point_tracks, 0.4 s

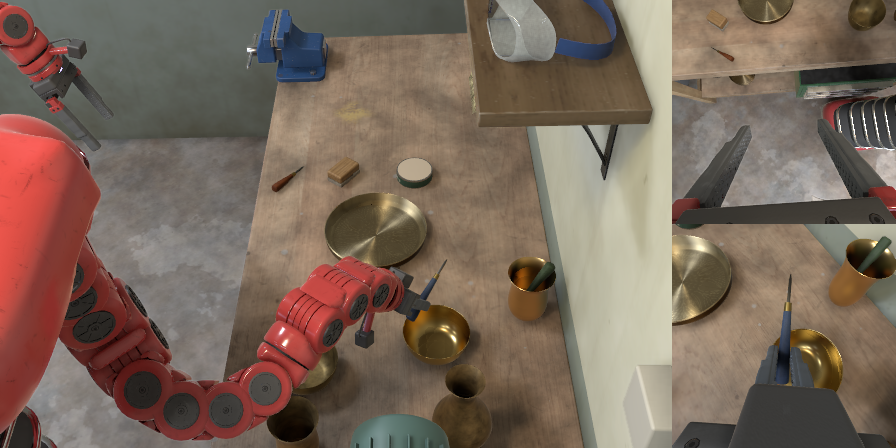R 145 138 1365, 46 20 86, 77 39 -51, 14. L -428 -174 1405, 46 64 62, -5 71 -70, 80. Camera 2062, -7 -70 -71
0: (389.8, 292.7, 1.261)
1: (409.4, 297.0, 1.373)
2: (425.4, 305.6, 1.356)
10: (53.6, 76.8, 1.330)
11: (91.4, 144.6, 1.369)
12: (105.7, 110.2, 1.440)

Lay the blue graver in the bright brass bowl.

0: (399.9, 311.0, 1.245)
1: (424.9, 316.1, 1.352)
2: (433.8, 322.3, 1.341)
10: (53.6, 76.8, 1.331)
11: (91.4, 144.6, 1.370)
12: (105.7, 110.1, 1.440)
